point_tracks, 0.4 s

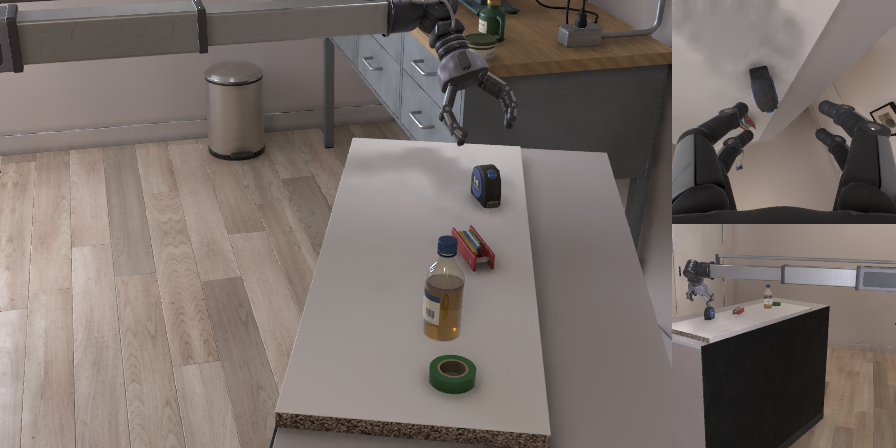R 272 -177 1800, 34 91 -23, 94 -33 8, 78, tips 18 -47 147, 18 47 146, -18 47 146, -18 -47 146. Camera 818, 1 -89 -46
0: (460.0, 68.4, 1.827)
1: (459.1, 134.7, 1.796)
2: (509.1, 117.4, 1.804)
3: (0.018, -0.047, 0.147)
4: (0.018, 0.047, 0.146)
5: (-0.018, 0.047, 0.146)
6: (-0.018, -0.047, 0.146)

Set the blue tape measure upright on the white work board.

0: (458.8, 83.1, 1.841)
1: (458.0, 149.1, 1.809)
2: (507.6, 131.9, 1.817)
